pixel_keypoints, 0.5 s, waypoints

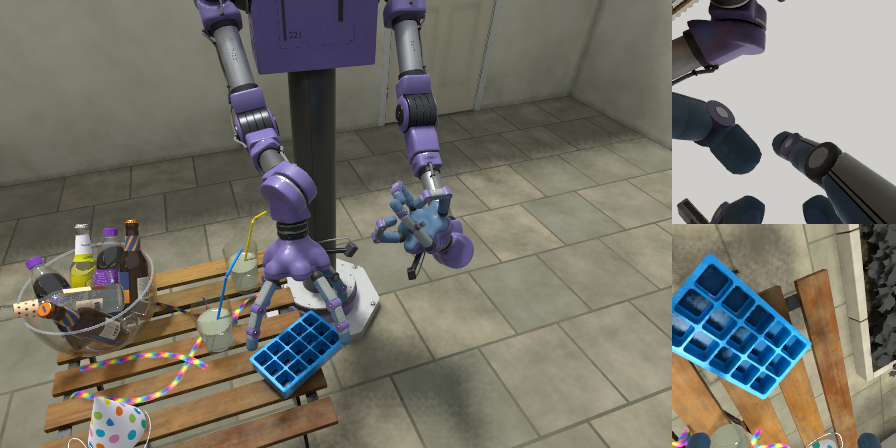R -70 194 903, 7 96 29, -70 25 -67, 195, tips 0 -121 173, 121 0 173, 0 121 172, -120 0 172. L 126 -40 932, -62 -39 -68, 20 76 -62, 15, tips 0 0 179, 35 0 132, 0 -34 132, -34 0 132. Camera 867, 0 -78 -63

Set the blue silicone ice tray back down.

R459553496502609492422668488i500500500m500500500r500500500 L586503500561481498556460502t500501501i500500500m500499501r500500500
